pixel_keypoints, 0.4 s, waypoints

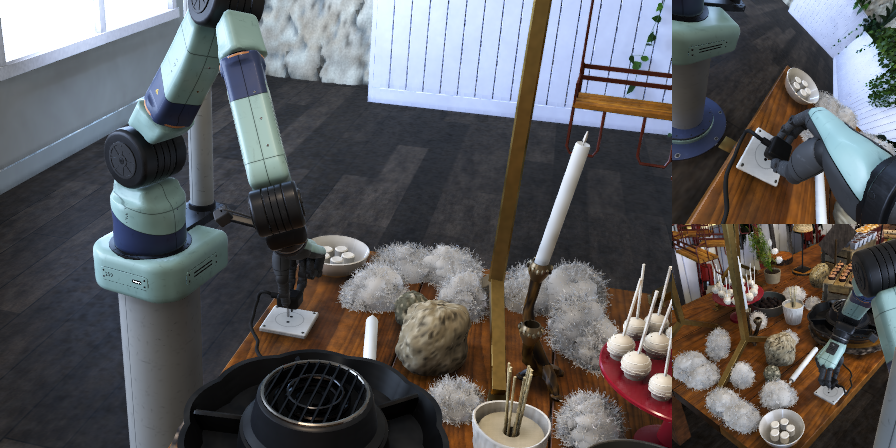R -79 121 1409, -4 91 41, 28 -38 88, 29, tips 16 25 124, 24 69 125, 6 69 125, -10 42 56, -22 42 51. Camera 747, 4 -91 -41

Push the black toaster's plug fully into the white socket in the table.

R455510501451611506457597497t505545479i497477492m499476490r500501500l501499501
